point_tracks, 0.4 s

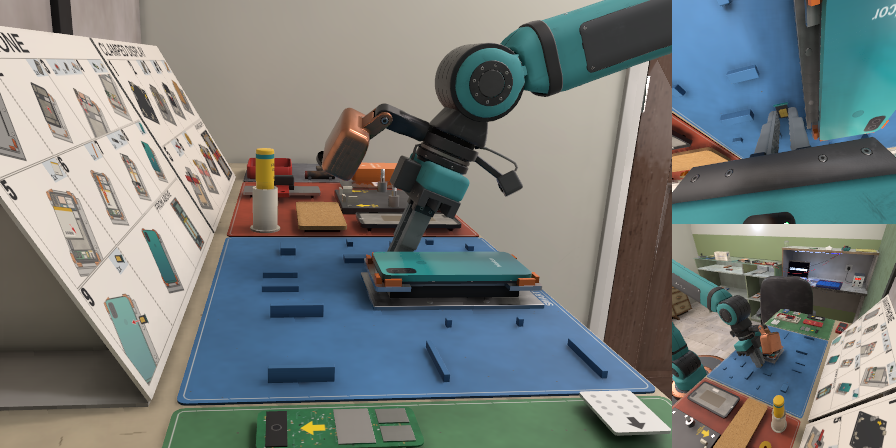R 77 38 719, -38 90 21, 10 27 -96, 14. Camera 240, 3 -96 -26
0: (438.9, 163.9, 0.693)
1: (394.8, 249.6, 0.735)
2: (400.4, 258.6, 0.702)

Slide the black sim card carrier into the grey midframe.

0: (439.2, 165.0, 0.693)
1: (394.0, 248.8, 0.742)
2: (402.0, 261.7, 0.695)
